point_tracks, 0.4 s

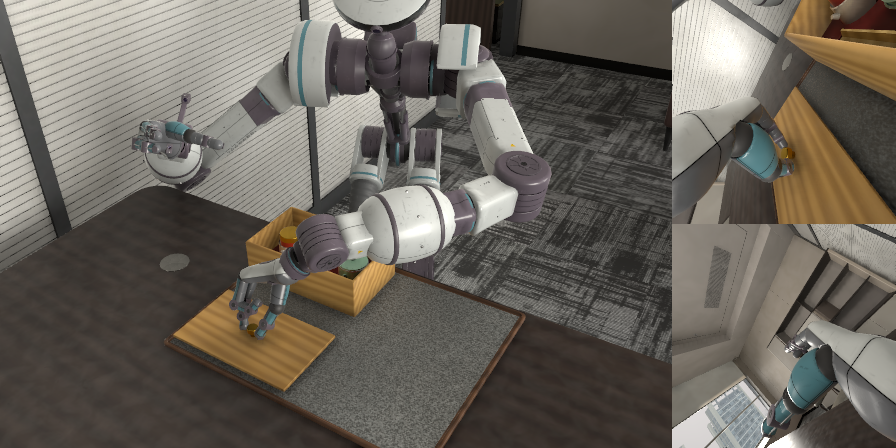R -294 -161 1363, 71 23 -66, -68 3 -73, 119, tips 21 -14 152, 30 130 154, 6 130 155. L -168 204 1397, -26 94 21, 82 33 -46, 9, tips 21 -37 154, 24 -79 155, 9 -54 92. Camera 1760, -4 -83 -55
0: (152.1, 132.1, 1.443)
1: (213.8, 143.1, 1.414)
2: (154.1, 139.0, 1.313)
3: (0.021, -0.014, 0.152)
4: (0.030, 0.130, 0.154)
5: (0.006, 0.130, 0.155)
10: (266.0, 269.0, 1.372)
11: (257.1, 327.2, 1.391)
12: (246.1, 321.5, 1.404)
13: (0.021, -0.037, 0.154)
14: (0.024, -0.079, 0.155)
15: (0.009, -0.054, 0.092)

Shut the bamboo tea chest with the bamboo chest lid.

0: (152.0, 132.1, 1.443)
1: (213.7, 143.0, 1.414)
2: (154.0, 139.0, 1.313)
10: (265.8, 269.0, 1.372)
11: (255.2, 326.3, 1.393)
12: (247.6, 322.3, 1.402)
13: (0.022, -0.050, 0.151)
14: (0.025, -0.068, 0.153)
15: (0.009, -0.054, 0.090)
